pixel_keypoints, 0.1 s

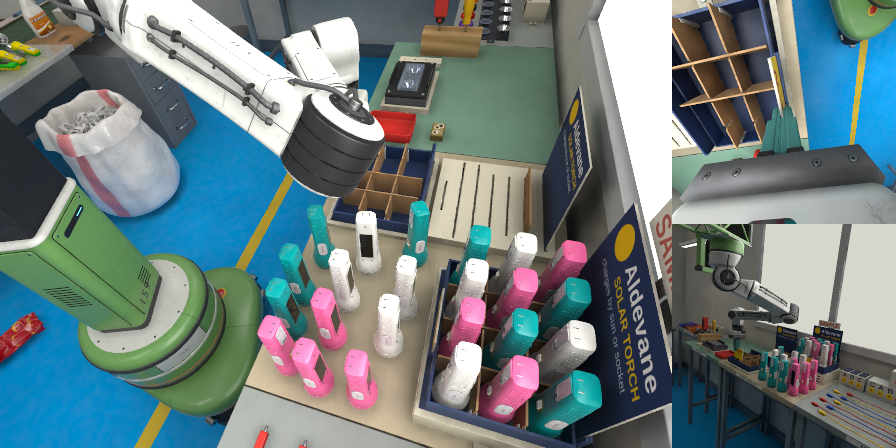R 26 -189 833, 11 62 77, -94 -18 28, 2. Base. Camera 630, -11 -62 -78

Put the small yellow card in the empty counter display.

R505313512517383509505381512 B500500500
